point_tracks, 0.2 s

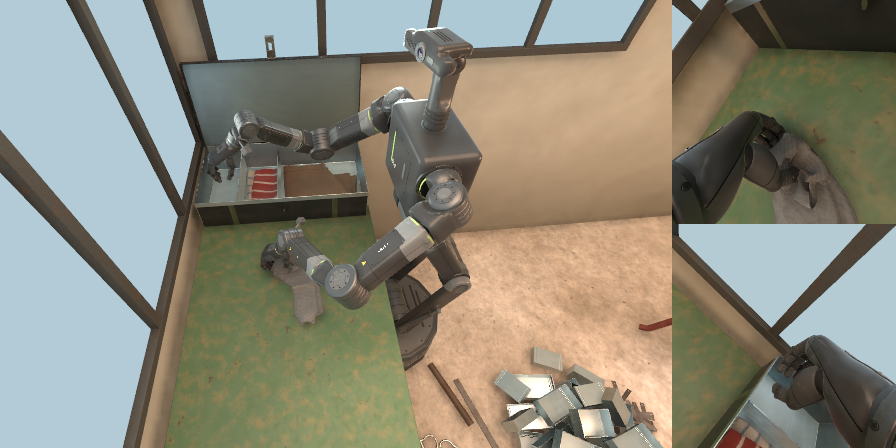R -396 -163 1267, -7 65 76, -95 19 -25, 17, tips 15 31 124, 21 63 125, 4 63 125, -13 63 122, -27 65 110. L -209 147 1327, 13 67 73, 92 20 -34, 41, tips 15 -20 124, 21 -80 125, 4 -71 125, -12 -71 122, -28 -72 109. Base. Camera 1933, 0 -64 -77
0: (216.9, 149.5, 1.176)
1: (228.5, 176.0, 1.271)
2: (217.6, 177.6, 1.262)
3: (0.015, 0.031, 0.124)
4: (0.021, 0.063, 0.125)
5: (0.004, 0.063, 0.125)
6: (-0.013, 0.063, 0.122)
7: (-0.027, 0.065, 0.110)
10: (270.3, 242.3, 1.239)
11: (285.9, 264.6, 1.317)
12: (271.7, 260.7, 1.338)
13: (0.015, -0.020, 0.124)
14: (0.021, -0.080, 0.125)
15: (0.004, -0.071, 0.125)
16: (-0.012, -0.071, 0.122)
17: (-0.028, -0.072, 0.109)
base: (0.000, 0.000, 0.000)

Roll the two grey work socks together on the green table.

0: (216.9, 149.5, 1.176)
1: (228.4, 176.1, 1.271)
2: (217.6, 177.7, 1.262)
5: (0.004, 0.064, 0.125)
7: (-0.027, 0.066, 0.110)
10: (270.9, 243.3, 1.242)
11: (286.5, 265.4, 1.319)
12: (274.3, 262.4, 1.338)
13: (0.015, -0.023, 0.124)
14: (0.021, -0.075, 0.125)
15: (0.004, -0.066, 0.125)
16: (-0.012, -0.066, 0.122)
17: (-0.028, -0.067, 0.109)
